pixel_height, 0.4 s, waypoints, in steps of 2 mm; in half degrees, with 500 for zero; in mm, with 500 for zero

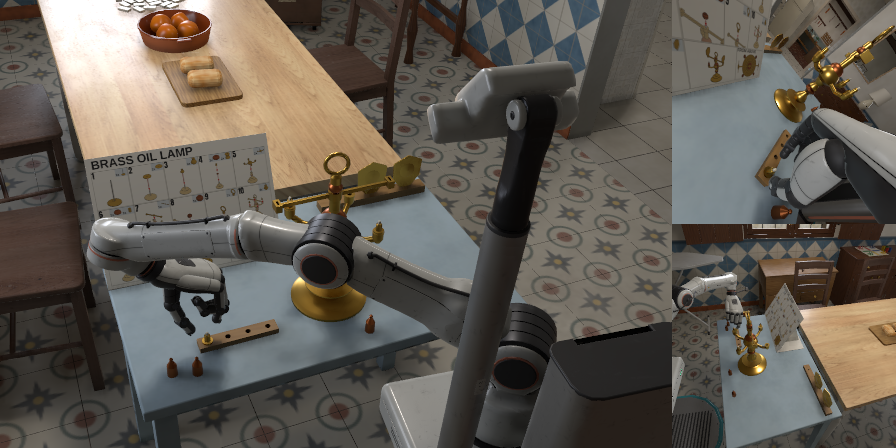R -218 1154 1131, 15 98 -12, 85 -6 53, 21, tips 21 37 176, 22 96 178, 9 62 106, -14 57 94, -30 55 85. Camera 1975, 3 62 79, 100 -5 0

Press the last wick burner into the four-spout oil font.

R206332395500500500501t500500500i500500500m500500500r500500500l500500500
